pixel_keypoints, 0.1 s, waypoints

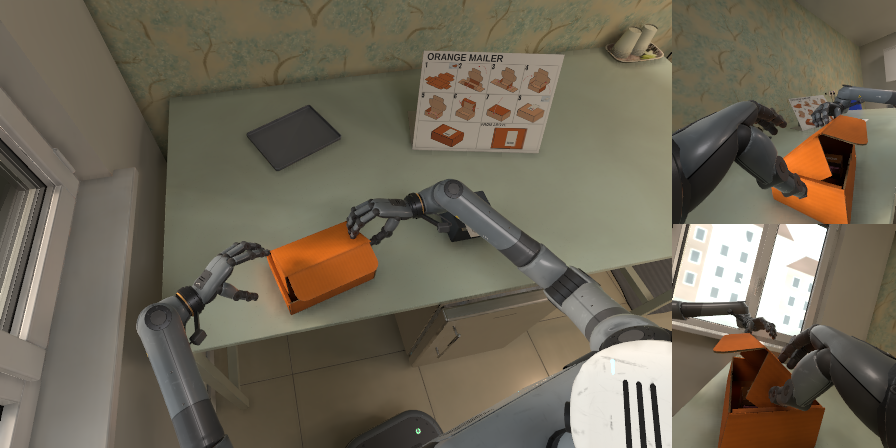R 65 32 953, -64 71 30, -74 -46 -49, 39, tips 17 19 123, 26 74 125, 6 75 125, -15 75 121. L -178 113 867, 70 9 71, -20 98 7, 88, tips 16 5 124, 28 -99 125, 6 -99 125, -17 -97 121. Base. Camera 1938, 2 -55 -84

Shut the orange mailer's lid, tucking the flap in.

R558466502532525499518511503t500500500i500498500m500500500r500499500 L371568479415609482424532491t500504500i500496500m500495500r500494500 B500500500
